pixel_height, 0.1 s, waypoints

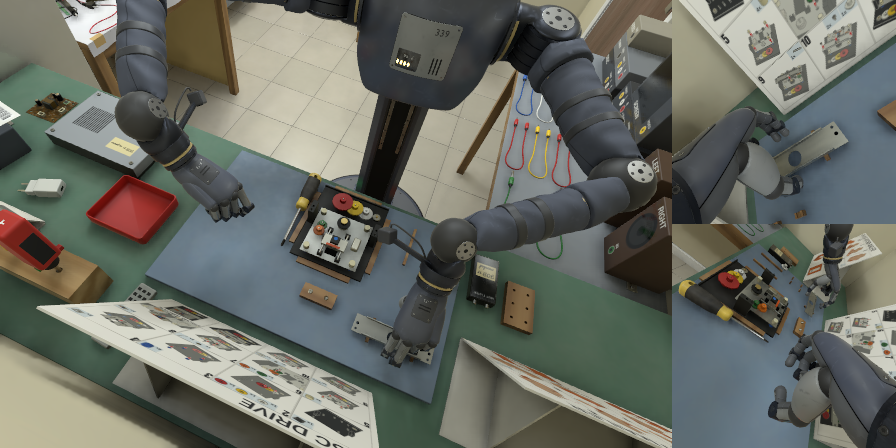R -151 599 402, 0 100 -1, 91 0 -41, 17, tips 17 25 107, 17 70 108, 6 43 74, -10 40 66, -21 39 60. L 182 664 185, -1 100 -3, 38 3 93, 59, tips 15 -10 124, 24 -84 125, 6 -84 126, -10 -40 66, -21 -39 60. Camera 708, 9 84 54, 99 -10 0

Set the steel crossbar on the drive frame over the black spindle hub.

R226208110501500500501t500500500i500500501m500500500r500500500l500501499 L393335032500500500493t500495500i500505500m500505500r500500500l500500500
